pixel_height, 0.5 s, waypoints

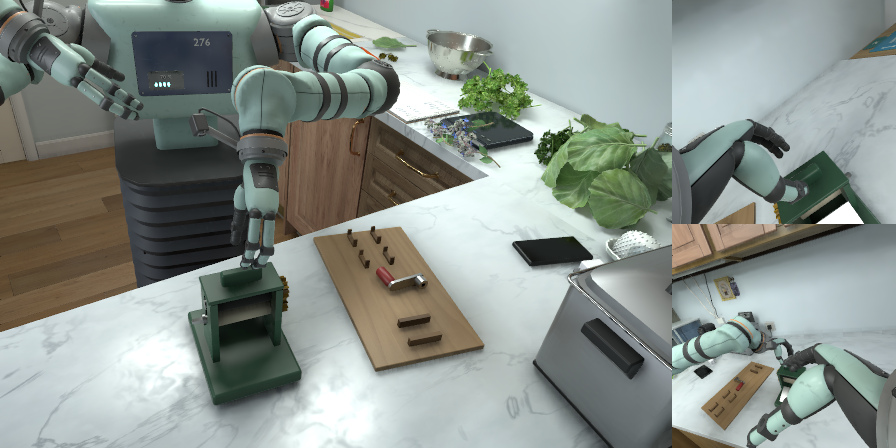R -258 285 674, 69 57 43, 49 7 -87, 81, tips 13 -10 103, 18 89 104, 3 90 105. L -81 425 529, -23 96 -18, -43 6 90, 44, tips 13 -11 104, 18 -67 105, 3 -68 105. Base. Camera 621, 6 58 82, 100 -10 0

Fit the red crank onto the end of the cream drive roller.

R125090336 L242248196t499500500i500500500m500500500 B500561579
